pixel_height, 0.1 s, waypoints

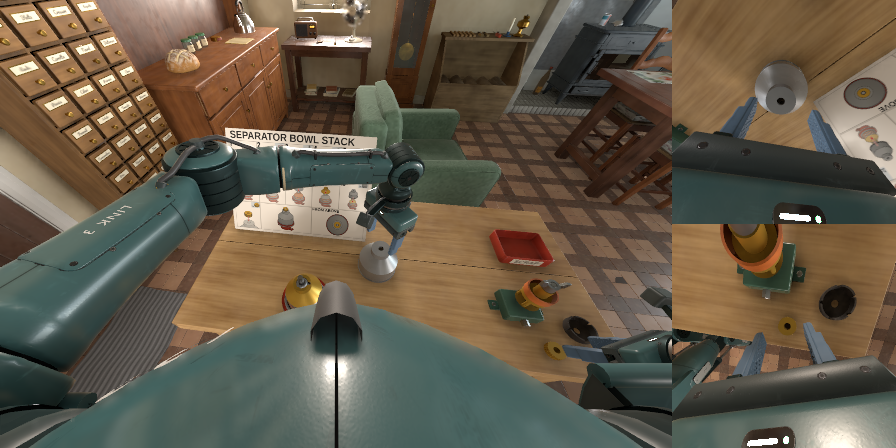R 483 485 95, -8 95 31, 97 0 24, 53. L 111 440 324, 0 100 0, -53 0 85, 72. Base. Head 0 50. Camera 570, 0 77 64, 100 0 0

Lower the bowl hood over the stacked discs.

R576348065501505500500 L380237131500500500500 B500500500 E503499
